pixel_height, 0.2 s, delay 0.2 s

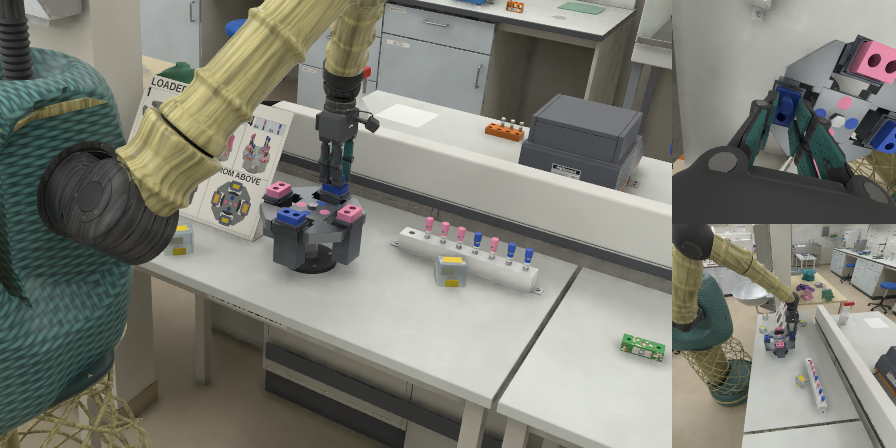R 50 707 1583, 0 100 0, -50 0 -87, 25. Base. Camera 881, 3 46 89, 100 -7 0

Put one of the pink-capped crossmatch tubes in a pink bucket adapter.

R334172175500500500500 B500500500
